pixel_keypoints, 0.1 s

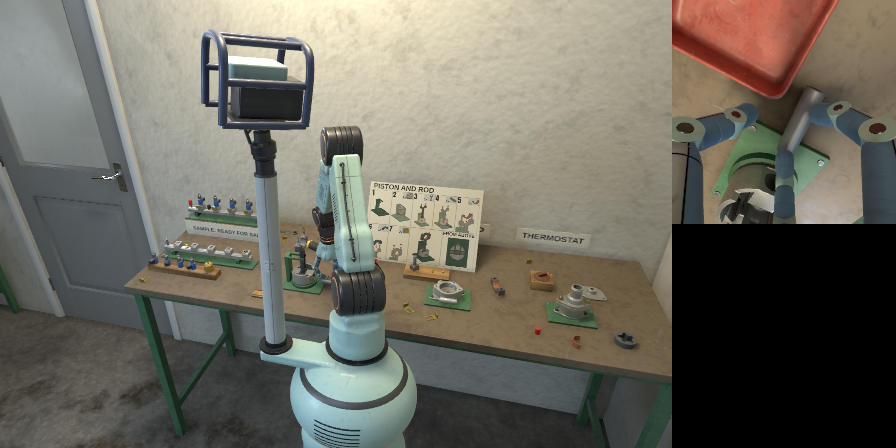R -14 177 1646, 7 83 56, -29 55 -78, 49, tips 0 -34 147, 29 16 147, -26 16 145. Base. Camera 996, -3 -87 -49

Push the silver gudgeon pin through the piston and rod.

R495532508500562509493582503t500501500i500500500m494503502 B500500500
